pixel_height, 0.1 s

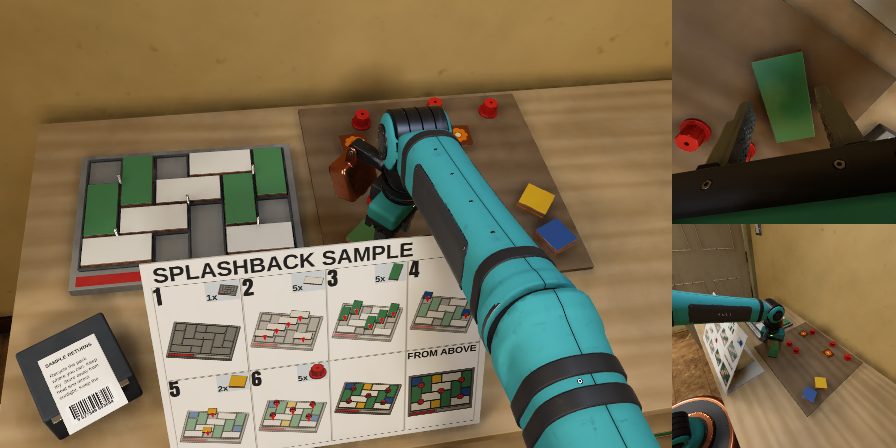R 142 827 583, 0 100 0, -61 0 -80, 57. Base. Camera 884, 5 81 59, 100 -6 0

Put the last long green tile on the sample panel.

R389244035500501500500 B500500500
